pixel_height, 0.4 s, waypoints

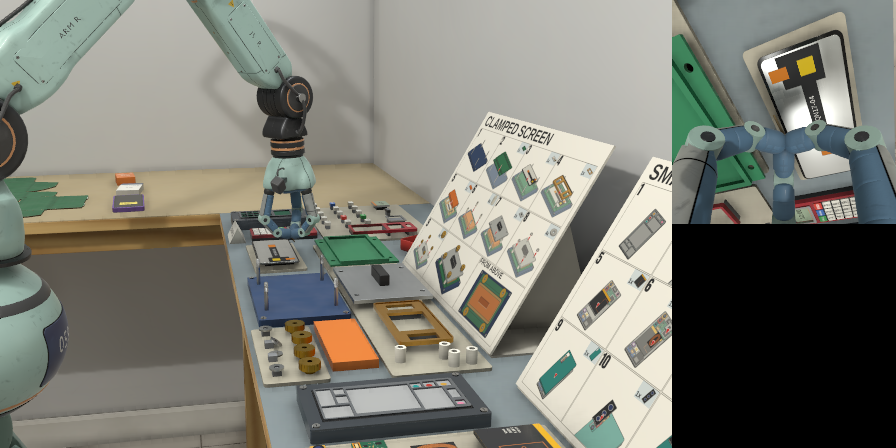R -80 368 1422, 3 100 1, -78 2 63, 0, tips 0 -7 132, 7 4 132, -7 4 132. Base. Camera 410, 0 24 97, 100 1 0

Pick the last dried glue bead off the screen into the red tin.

R380230043507502488501t500503498i496498498m504498497 B500500500
